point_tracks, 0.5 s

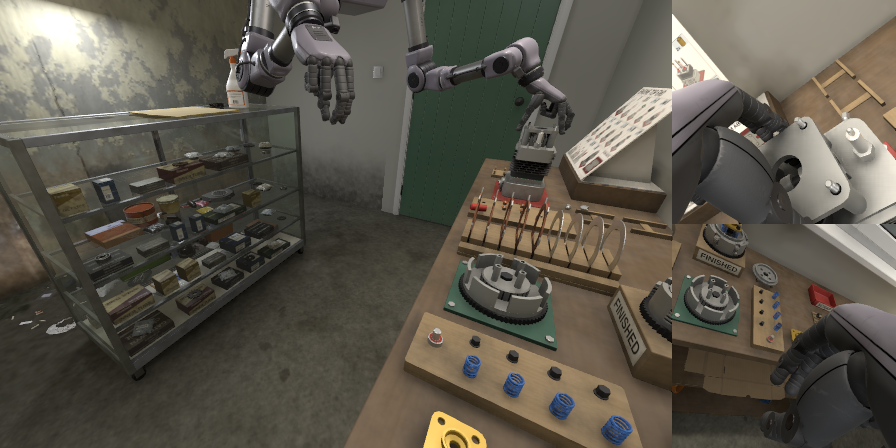R -7 -196 499, -1 89 46, 55 39 -74, 24, tips 15 27 124, 22 66 126, 5 66 125, -11 41 66, -27 38 60. L 616 -289 842, 1 89 45, -86 -23 46, 94, tips 15 8 124, 25 -101 126, 5 -102 125, -11 -41 62, -27 -39 56. Base. Camera 1143, 1 -89 -46
0: (331.4, 32.2, 0.444)
1: (324.8, 112.0, 0.515)
2: (338.2, 114.3, 0.482)
3: (0.015, 0.027, 0.124)
4: (0.022, 0.066, 0.126)
5: (0.005, 0.066, 0.125)
6: (-0.011, 0.041, 0.066)
7: (-0.027, 0.038, 0.060)
10: (553.7, 82.4, 0.788)
11: (517.8, 125.8, 0.868)
12: (563.3, 128.4, 0.816)
13: (0.015, 0.008, 0.124)
14: (0.025, -0.101, 0.126)
15: (0.005, -0.102, 0.125)
16: (-0.011, -0.041, 0.062)
17: (-0.027, -0.039, 0.056)
base: (0.000, 0.000, 0.000)

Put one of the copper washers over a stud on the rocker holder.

0: (331.4, 32.2, 0.444)
1: (324.8, 112.0, 0.515)
2: (338.3, 114.3, 0.482)
3: (0.015, 0.027, 0.125)
5: (0.005, 0.067, 0.125)
6: (-0.012, 0.040, 0.066)
7: (-0.027, 0.038, 0.059)
10: (558.6, 67.2, 0.771)
11: (521.9, 112.9, 0.851)
12: (567.8, 114.7, 0.800)
13: (0.015, 0.008, 0.125)
14: (0.026, -0.101, 0.125)
16: (-0.012, -0.041, 0.065)
17: (-0.027, -0.038, 0.060)
